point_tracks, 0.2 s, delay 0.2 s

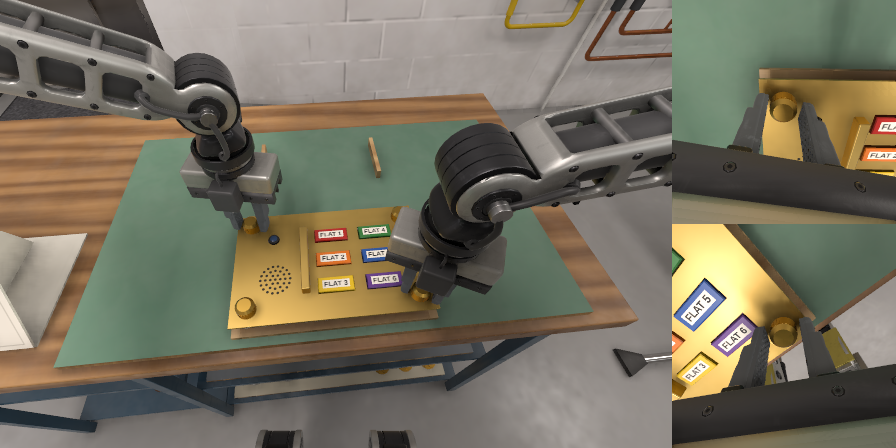R 115 85 417, 0 60 80, 92 31 -23, 31. L -131 -4 481, 0 60 80, 99 9 -7, 31. Base. Head 0 53. Camera 449, 0 -60 -80
0: (448.3, 236.1, 0.320)
1: (403.1, 280.5, 0.422)
2: (441.2, 294.2, 0.411)
10: (228.0, 161.2, 0.385)
11: (265.8, 221.9, 0.480)
12: (233.2, 218.9, 0.483)
base: (0.000, 0.000, 0.000)
head: (0.001, 0.930)

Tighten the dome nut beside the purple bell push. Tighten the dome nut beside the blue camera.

0: (448.2, 235.6, 0.320)
1: (406.9, 296.9, 0.408)
2: (436.0, 277.6, 0.425)
10: (228.3, 160.8, 0.385)
11: (262.1, 210.3, 0.493)
12: (236.1, 230.5, 0.470)
